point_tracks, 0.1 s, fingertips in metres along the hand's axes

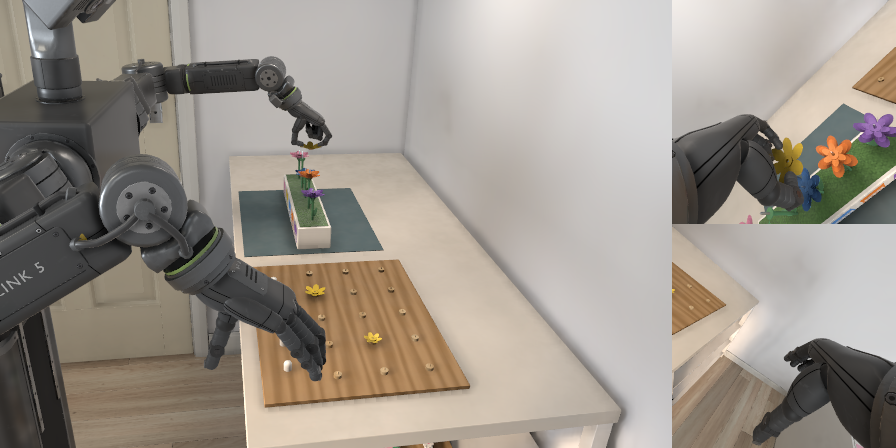R -72 133 594, -4 90 42, 100 0 9, 81, tips 13 -10 103, 18 89 104, 3 90 105, -11 90 102, -24 88 86. L -62 -188 1487, -4 91 42, -99 2 -13, 21, tips 14 -16 91, 14 -62 92, 5 -37 56, -8 -34 50, -18 -34 45. Base. Camera 661, 4 -91 -42
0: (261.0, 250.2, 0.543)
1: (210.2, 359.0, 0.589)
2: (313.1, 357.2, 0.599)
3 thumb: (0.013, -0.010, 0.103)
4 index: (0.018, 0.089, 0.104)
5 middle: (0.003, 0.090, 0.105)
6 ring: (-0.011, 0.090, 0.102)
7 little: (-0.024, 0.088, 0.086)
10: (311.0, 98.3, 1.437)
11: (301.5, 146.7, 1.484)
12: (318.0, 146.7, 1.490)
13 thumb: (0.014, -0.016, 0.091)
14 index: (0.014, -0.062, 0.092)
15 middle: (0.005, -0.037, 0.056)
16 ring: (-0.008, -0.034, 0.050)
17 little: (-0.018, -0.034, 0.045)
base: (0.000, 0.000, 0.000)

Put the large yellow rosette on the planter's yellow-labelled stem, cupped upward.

0: (260.7, 250.1, 0.543)
1: (210.1, 359.0, 0.589)
2: (313.0, 357.1, 0.599)
10: (305.4, 91.5, 1.492)
11: (299.4, 138.3, 1.540)
12: (309.5, 138.2, 1.545)
13 thumb: (0.013, -0.019, 0.090)
14 index: (0.014, -0.058, 0.090)
15 middle: (0.005, -0.037, 0.057)
